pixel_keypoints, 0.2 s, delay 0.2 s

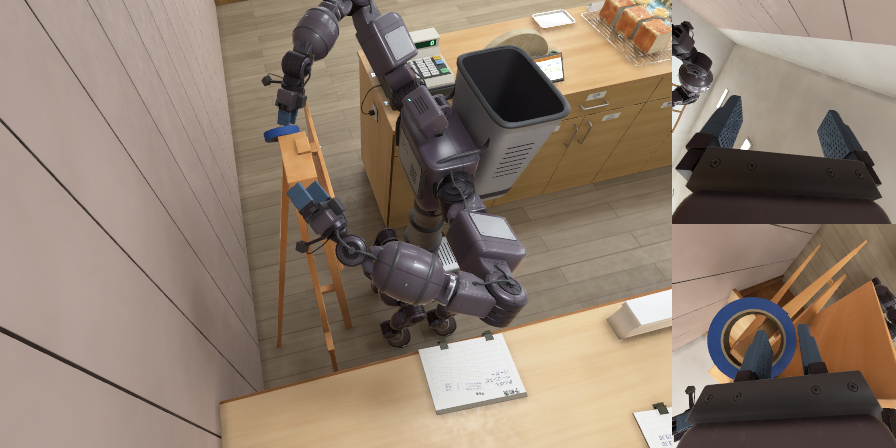R -157 -330 1341, -22 82 53, 36 -44 82, 34. L -70 -76 954, -61 -79 9, -30 12 -94, 94. Camera 2378, -6 -56 -82

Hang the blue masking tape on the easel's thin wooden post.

R456264472446325473454320474 L500511500458450500477447500
